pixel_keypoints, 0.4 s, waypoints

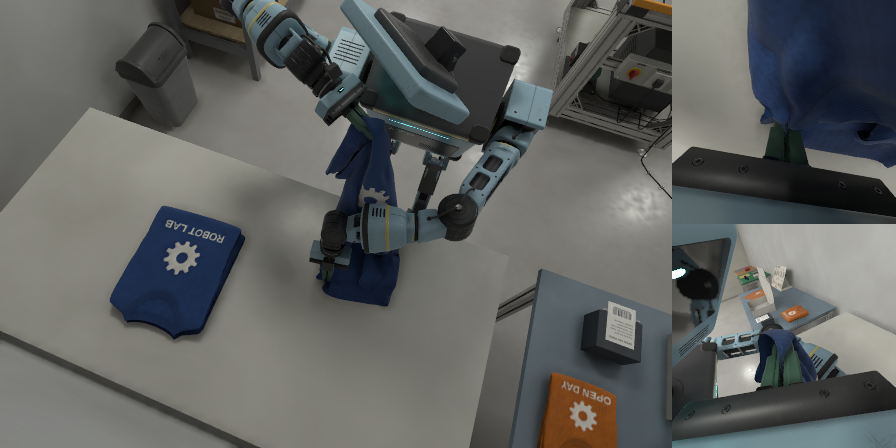R 78 -203 869, 70 71 4, -66 67 -34, 3. L -27 154 1186, -12 69 71, 98 20 -4, 4. Base. Camera 1159, 4 -42 -91

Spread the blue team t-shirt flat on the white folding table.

R496301500537358499532364501 L500530459497571462491570462 B501500500
